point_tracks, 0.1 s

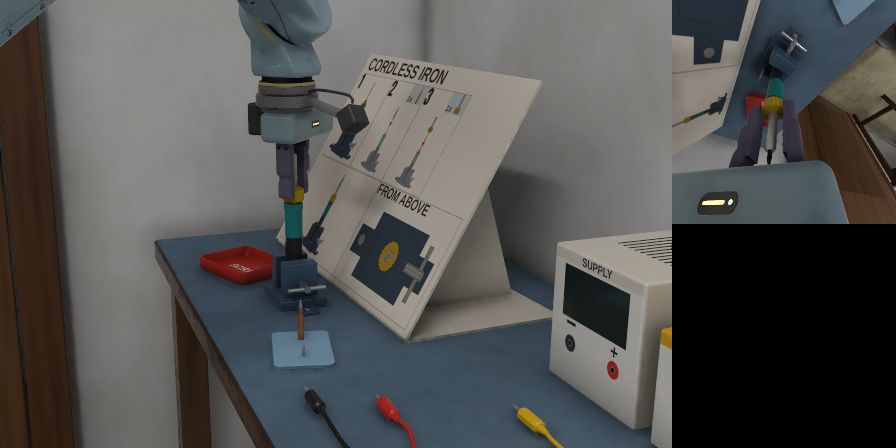R -53 -42 1020, 1 97 25, -42 23 -88, 22. Camera 359, 0 -97 -26
0: (286.0, 79.2, 0.990)
1: (296.6, 182.1, 1.039)
2: (279.0, 189.3, 1.002)

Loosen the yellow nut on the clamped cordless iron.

0: (290.4, 80.1, 0.990)
1: (291.8, 184.7, 1.030)
2: (291.3, 188.4, 1.010)
